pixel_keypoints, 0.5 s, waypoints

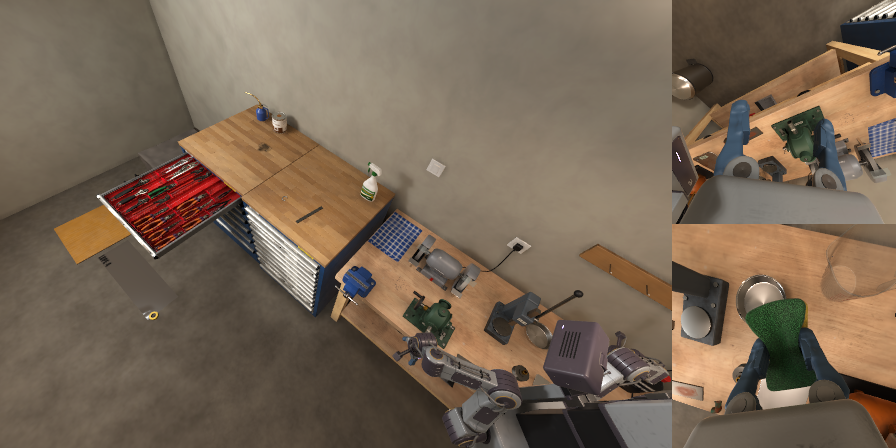R 1193 573 1252, -2 18 98, 97 22 -2, 30. L 286 496 1060, -9 54 84, -14 -84 53, 72. Base. Camera 2342, 12 -57 -81

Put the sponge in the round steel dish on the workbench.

R746671598720663588727665589 L582679500 B500500500
